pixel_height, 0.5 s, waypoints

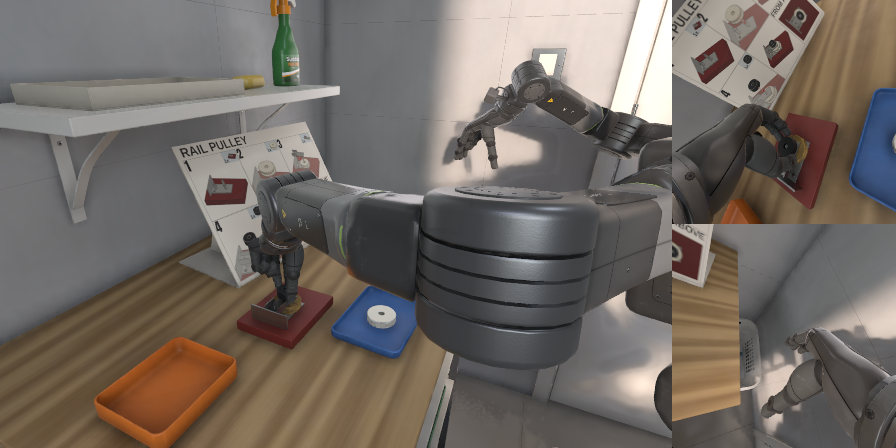R 366 235 992, 0 100 0, -52 0 86, 96, tips 15 -12 123, 21 106 124, 4 106 125, -13 107 122, -28 104 102. L -82 358 565, 0 100 0, 37 0 -93, 30, tips 15 -25 124, 24 -71 125, 6 -70 125, -10 -40 66, -21 -39 60. Base. Camera 419, 0 39 92, 100 0 0

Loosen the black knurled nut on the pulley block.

R474159184 L286287061500500500478t502477493i499513497m500513496r500500498l501501497 B500500500
